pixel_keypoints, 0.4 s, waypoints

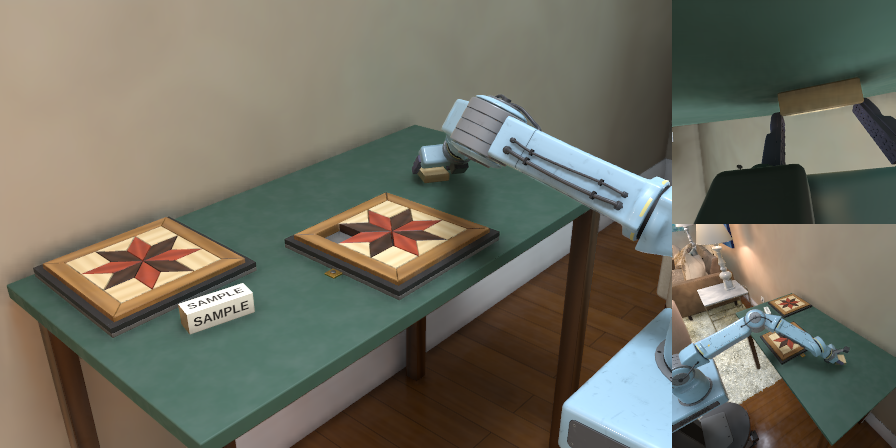R 252 -133 1687, -11 29 95, -98 12 -15, 69. Base. Camera 659, -4 -90 -44

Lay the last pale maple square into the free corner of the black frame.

R624381500624409499595415501 B500500500
